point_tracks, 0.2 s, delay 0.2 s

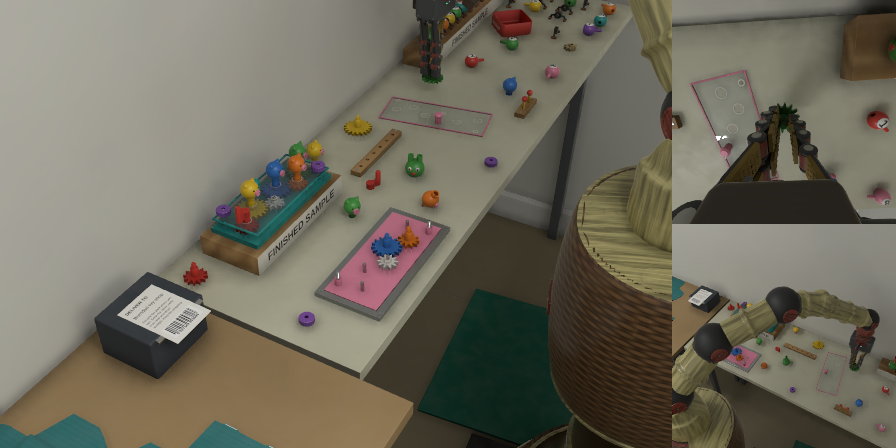R 211 -343 1813, 3 78 62, 53 -54 65, 12. Base. Camera 931, -2 -78 -62
0: (434.5, 12.7, 1.739)
1: (428.9, 67.7, 1.803)
2: (435.6, 61.6, 1.824)
base: (0.000, 0.000, 0.000)

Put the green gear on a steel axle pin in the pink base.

0: (430.4, 27.8, 1.649)
1: (424.6, 84.5, 1.715)
2: (432.1, 79.4, 1.731)
